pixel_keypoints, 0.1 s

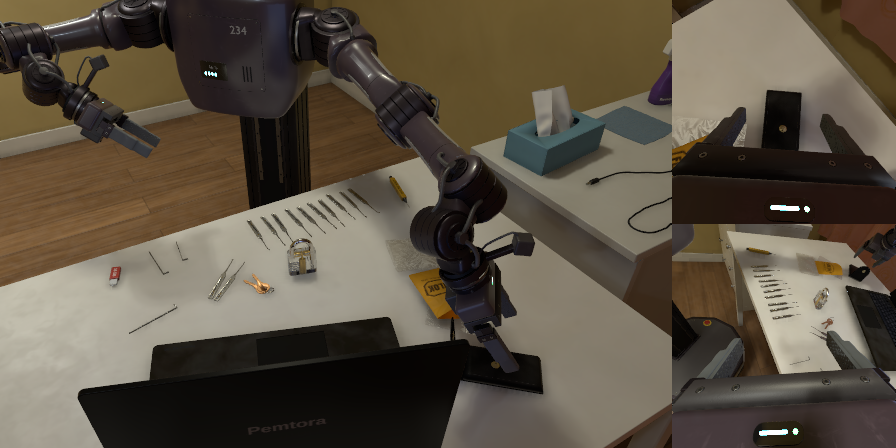R -356 -150 1105, 82 50 29, 16 29 -94, 110. L 255 165 860, 55 73 40, -21 59 -78, 98. Camera 725, 0 -80 -60

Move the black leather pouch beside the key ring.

R254329500318373500308389500 L639594508676721512674638504
